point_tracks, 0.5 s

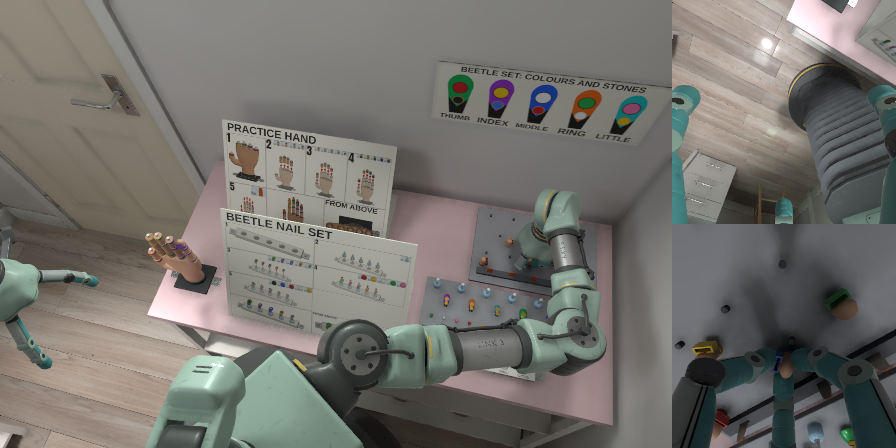R 458 89 1197, 8 49 87, 18 85 -50, 12, tips 0 -16 146, 13 8 147, -10 5 146. L -477 148 828, 8 49 87, 73 -62 28, 142, tips 0 82 147, 71 -41 147, -71 -41 147. Base. Camera 1149, -8 -49 -87
0: (540.5, 236.8, 1.093)
1: (524.3, 254.3, 1.205)
2: (529.2, 266.2, 1.189)
3: (0.000, -0.016, 0.146)
4: (0.013, 0.008, 0.147)
5: (-0.010, 0.005, 0.146)
10: (-1.8, 284.6, 0.724)
11: (89.1, 280.5, 0.851)
12: (1.5, 346.5, 0.805)
13: (0.000, 0.082, 0.147)
14: (0.071, -0.041, 0.147)
15: (-0.071, -0.041, 0.147)
base: (0.000, 0.000, 0.000)

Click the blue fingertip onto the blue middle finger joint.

0: (534.2, 219.4, 1.038)
1: (518.6, 241.8, 1.147)
2: (522.2, 249.3, 1.137)
3: (0.000, -0.010, 0.144)
4: (0.005, 0.002, 0.143)
5: (-0.003, 0.002, 0.142)
10: (-1.9, 284.7, 0.724)
11: (89.0, 280.6, 0.851)
12: (1.3, 346.6, 0.805)
